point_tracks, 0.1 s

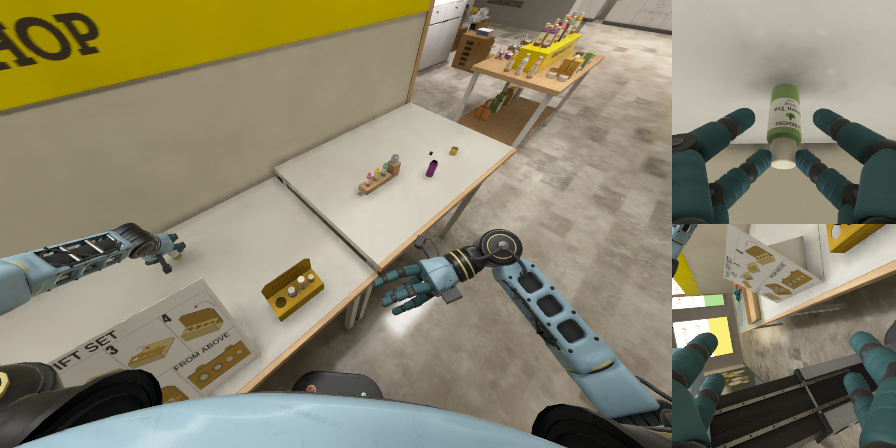R 109 151 458, -87 47 15, 39 46 80, 99, tips 19 -58 131, 19 58 131, -19 58 131, -19 -58 131. L -564 87 750, -32 21 93, -78 49 -38, 43, tips 18 29 131, 19 -30 131, -19 -17 130, -19 16 131. Base. Camera 1541, 0 -61 -79
0: (443.5, 271.2, 0.440)
1: (381.7, 290.3, 0.410)
2: (393.3, 301.7, 0.506)
3: (0.019, -0.058, 0.131)
4: (0.019, 0.058, 0.131)
5: (-0.019, 0.058, 0.131)
6: (-0.019, -0.058, 0.131)
10: (150.5, 244.7, 0.639)
11: (156.3, 254.2, 0.738)
12: (176.3, 244.1, 0.762)
13: (0.018, 0.029, 0.131)
14: (0.019, -0.030, 0.131)
15: (-0.019, -0.017, 0.130)
16: (-0.019, 0.016, 0.131)
base: (0.000, 0.000, 0.000)

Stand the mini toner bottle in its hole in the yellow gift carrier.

0: (443.7, 271.3, 0.440)
1: (381.8, 290.4, 0.410)
2: (393.5, 301.8, 0.506)
3: (0.019, -0.057, 0.131)
10: (156.7, 239.0, 0.619)
11: (162.0, 248.9, 0.719)
12: (182.4, 239.0, 0.742)
13: (0.018, 0.030, 0.132)
14: (0.019, -0.030, 0.132)
15: (-0.019, -0.003, 0.125)
16: (-0.019, 0.002, 0.125)
